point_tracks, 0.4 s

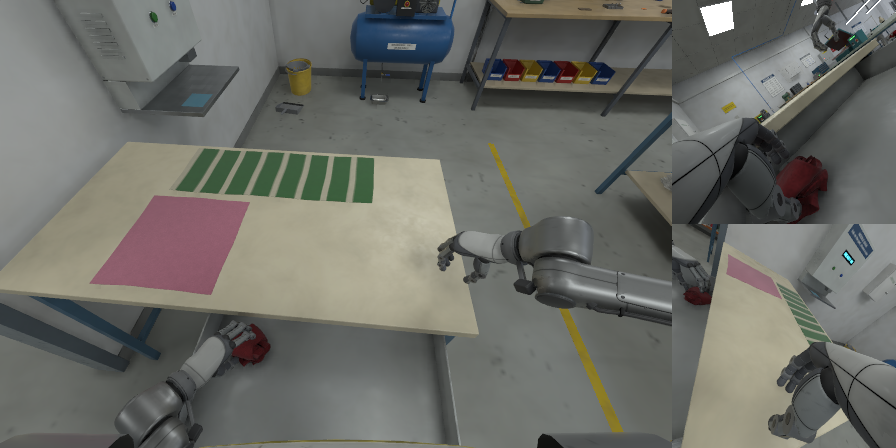R 286 113 662, -1 64 77, -72 -54 44, 40, tips 14 22 135, 25 79 135, 7 78 135, -11 79 131. L -242 321 721, 26 22 94, -45 89 -8, 57, tips 13 -14 134, 25 -87 135, 7 -87 136, -11 -88 131. Base. Head 0 50. Camera 1506, 0 -64 -77
0: (475.1, 240.8, 0.570)
1: (467.0, 278.4, 0.649)
2: (444.1, 262.9, 0.676)
3: (0.014, 0.022, 0.135)
4: (0.025, 0.079, 0.135)
5: (0.007, 0.078, 0.135)
6: (-0.011, 0.079, 0.131)
10: (209.5, 357.9, 0.609)
11: (234.0, 361.1, 0.718)
12: (248.4, 333.4, 0.725)
13: (0.013, -0.014, 0.134)
14: (0.025, -0.087, 0.135)
15: (0.007, -0.087, 0.136)
16: (-0.011, -0.088, 0.131)
base: (0.000, 0.000, 0.000)
head: (-0.001, 0.877)

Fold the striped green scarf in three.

0: (475.1, 240.8, 0.570)
1: (466.9, 278.4, 0.649)
2: (444.1, 262.8, 0.676)
4: (0.025, 0.078, 0.136)
5: (0.007, 0.078, 0.136)
10: (202.7, 347.9, 0.570)
11: (223.9, 360.5, 0.671)
12: (242.1, 330.5, 0.689)
13: (0.012, -0.014, 0.134)
